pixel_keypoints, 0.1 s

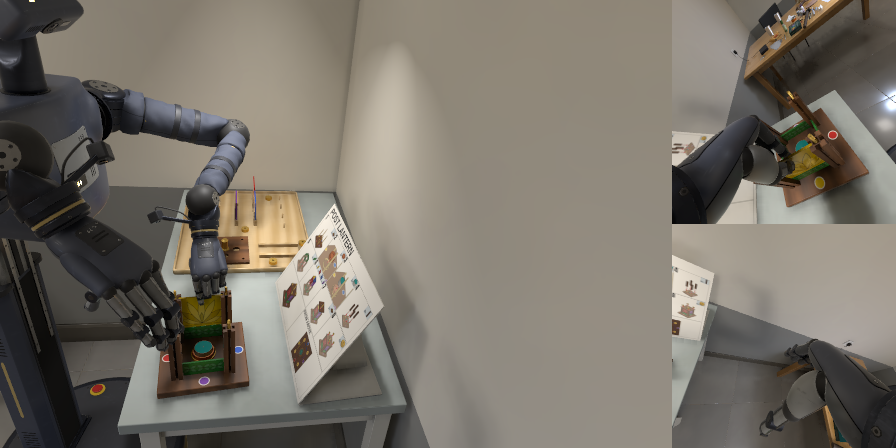R -254 114 549, -11 86 50, 96 23 -18, 96, tips 15 -12 123, 21 106 124, 4 106 125, -13 107 122, -28 104 102. L -305 168 998, -11 88 47, -31 -48 82, 0, tips 15 -36 125, 17 -52 126, 6 -44 69, -10 -41 61, -22 -40 55. Base. Camera 817, 11 -86 -50

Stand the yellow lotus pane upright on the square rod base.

R284513500t500500500 L364542500365604503366614497t500503500i499496501m500500500r500500500l500500500 B500500500
